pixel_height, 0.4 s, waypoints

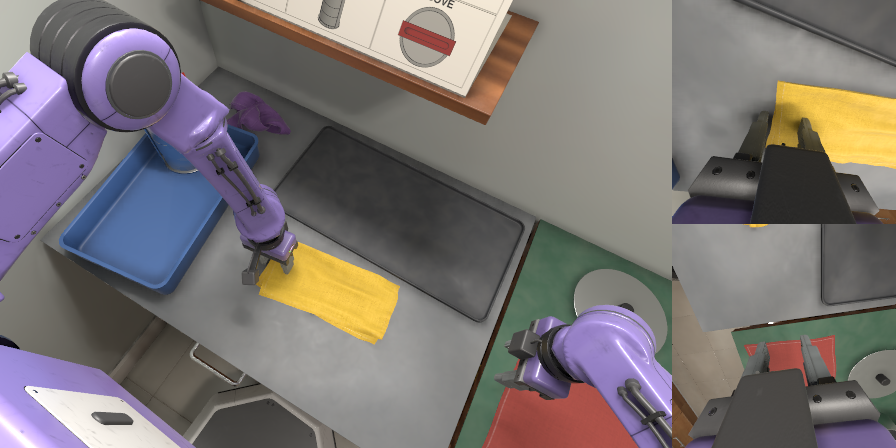R 304 647 84, -7 100 4, 47 0 88, 46. L -94 784 304, 5 100 -3, 91 -6 -41, 44. Base. Camera 798, 4 89 45, 100 -4 0

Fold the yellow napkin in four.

R510363152 L277261012500500500492 B500500500
